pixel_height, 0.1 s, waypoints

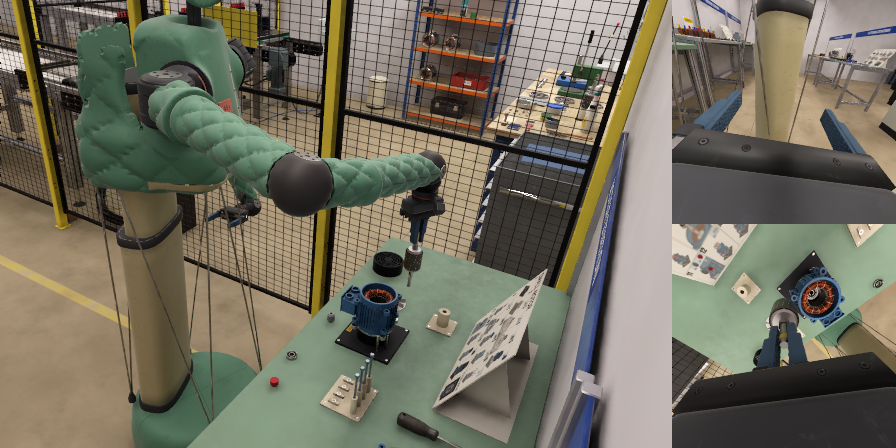R 274 700 1251, 0 100 0, -85 0 -52, 11. L -403 1040 1885, -51 -4 -86, -85 11 51, 110. Base. Camera 1036, 3 47 88, 100 -7 0

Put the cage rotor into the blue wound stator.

R397234353500501500489 L218221000500500500500 B500500500
